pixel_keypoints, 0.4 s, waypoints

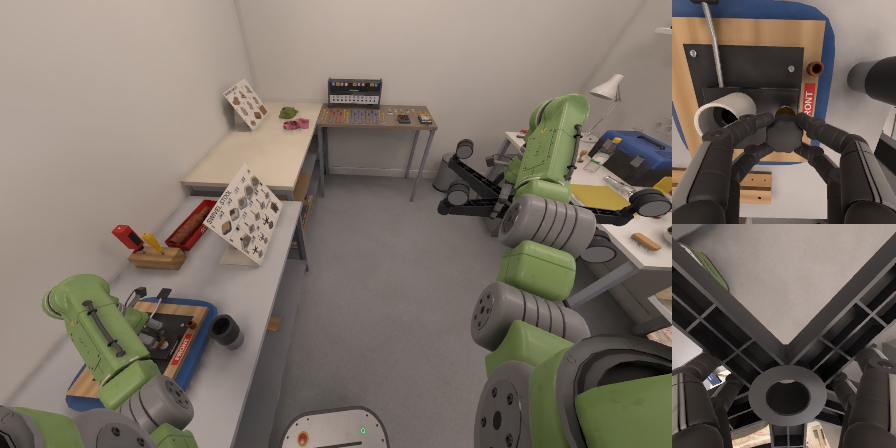R 492 -62 676, 0 70 72, 43 -65 63, 118, tips 17 -64 145, 18 70 144, -18 45 146, -18 -40 146. L -534 327 640, -1 71 71, 100 6 -5, 22, tips 19 19 146, 18 -19 146, -18 -18 146, -18 19 146. Base. Camera 1545, 0 -70 -71

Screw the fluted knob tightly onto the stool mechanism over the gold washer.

R684414494662486501661449488t502561493i499420489m499428458r499567460 L286645500318670501309669500t500486495i501521491m501520492r501478491 B500500500
